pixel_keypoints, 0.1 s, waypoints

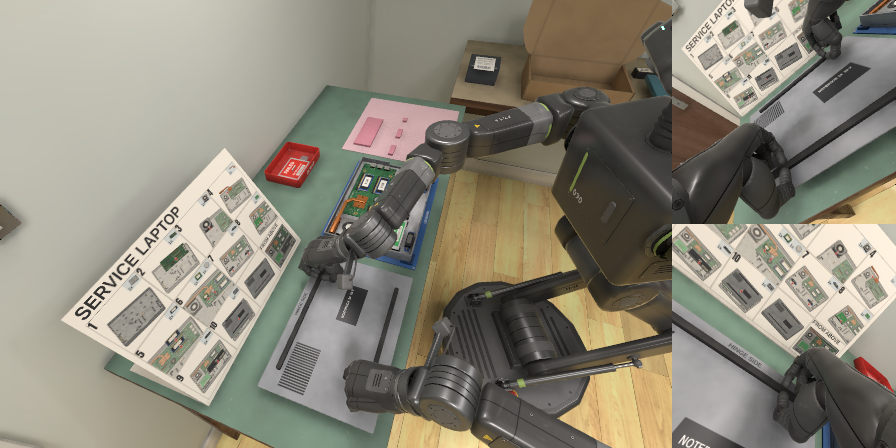R -38 127 792, -1 64 77, -94 -28 21, 0, tips 18 35 106, 19 56 108, 6 43 68, -10 40 61, -21 40 55. L 57 310 628, -2 65 76, 94 27 -21, 0, tips 18 -35 107, 19 -55 108, 7 -44 68, -10 -40 60, -21 -40 55. Base. Camera 697, -3 -65 -76

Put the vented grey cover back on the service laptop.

R482534500489581500478576501t503524483i505477483m500500496r500501496l500500497 L536716498535749499522741500t503475483i505523481m500500496r500499496l500499497 B501500500
